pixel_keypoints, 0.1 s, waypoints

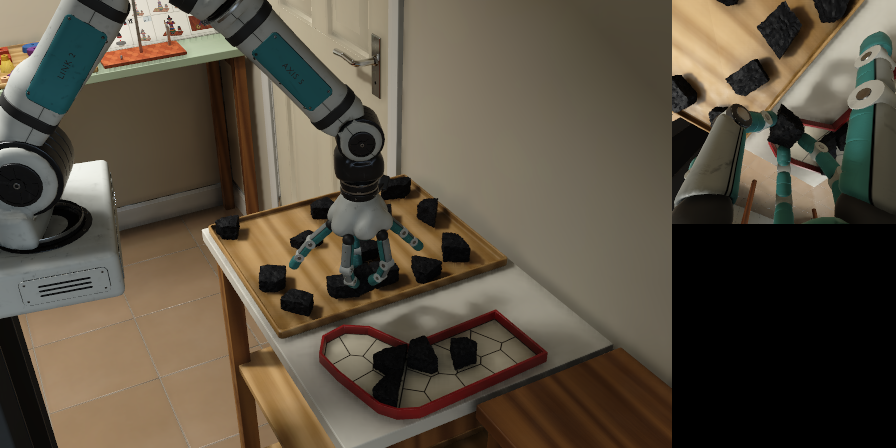R 41 78 1291, 3 85 53, 20 51 -83, 37, tips 0 -27 147, 109 -35 133, 15 21 147, -16 21 147, -106 -34 135. Base. Camera 849, -3 -85 -52

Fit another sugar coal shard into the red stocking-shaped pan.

R542503460537588456549609466t500502499i500500501m498498499r502499499l500500500 B500500500
